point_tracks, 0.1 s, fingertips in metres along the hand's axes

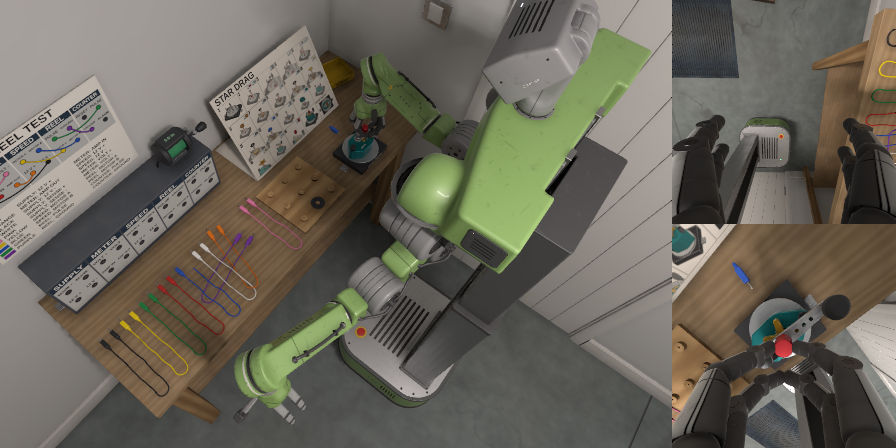R 96 -294 1497, -5 46 88, 98 -16 14, 16, tips 19 -16 146, 18 16 146, -18 5 143, -18 -6 143. L -144 373 1063, -5 46 89, -79 -57 25, 126, tips 18 74 147, 18 -74 147, -18 -74 147, -18 74 147. Base. Camera 1309, 4 -47 -88
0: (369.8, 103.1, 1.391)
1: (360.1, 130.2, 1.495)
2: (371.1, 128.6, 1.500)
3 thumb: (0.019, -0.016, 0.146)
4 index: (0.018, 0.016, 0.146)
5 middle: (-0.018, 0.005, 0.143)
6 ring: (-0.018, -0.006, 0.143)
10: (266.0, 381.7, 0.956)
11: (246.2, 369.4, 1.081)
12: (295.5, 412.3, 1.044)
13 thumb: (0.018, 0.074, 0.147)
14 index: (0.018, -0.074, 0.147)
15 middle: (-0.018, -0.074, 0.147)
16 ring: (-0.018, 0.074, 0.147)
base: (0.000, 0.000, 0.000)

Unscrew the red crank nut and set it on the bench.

0: (372.6, 102.2, 1.392)
1: (365.8, 130.2, 1.495)
2: (370.6, 126.9, 1.502)
3 thumb: (0.019, 0.001, 0.139)
4 index: (0.018, -0.005, 0.136)
5 middle: (-0.018, -0.007, 0.137)
6 ring: (-0.018, 0.007, 0.136)
10: (266.0, 381.9, 0.956)
11: (246.2, 369.6, 1.081)
12: (295.5, 412.4, 1.044)
